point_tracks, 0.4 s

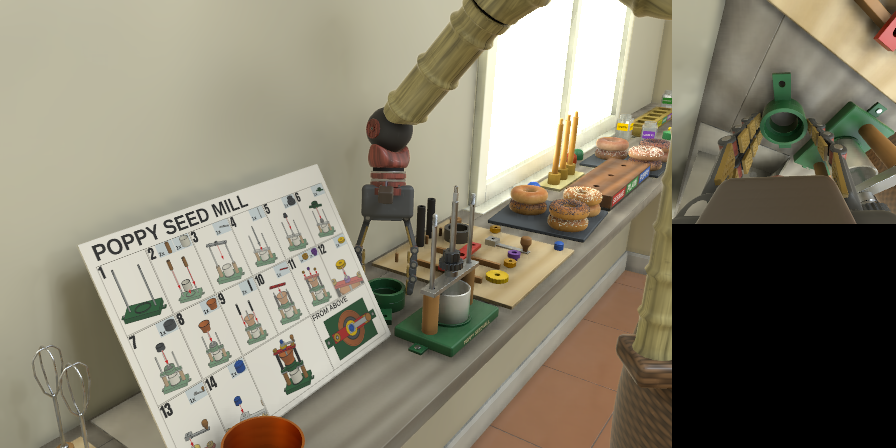R 90 108 1168, -2 100 9, 100 3 -8, 73. Base. Camera 564, -1 -93 -36
0: (386.1, 216.7, 1.157)
1: (358.8, 281.7, 1.171)
2: (410.0, 283.4, 1.164)
base: (0.000, 0.000, 0.000)

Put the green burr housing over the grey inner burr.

0: (386.0, 211.1, 1.153)
1: (360.8, 276.3, 1.167)
2: (407.7, 277.9, 1.161)
